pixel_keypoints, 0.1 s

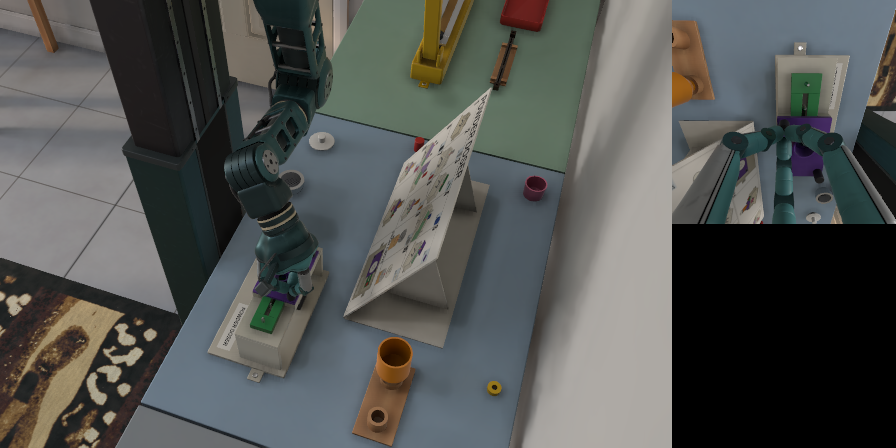R -77 103 1204, 1 62 78, -66 -59 47, 3, tips 0 -10 152, 8 5 153, -8 5 152. Base. Camera 1159, 0 -62 -78

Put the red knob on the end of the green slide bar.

R456517492469590490452569497t500488500i510506500m489506500
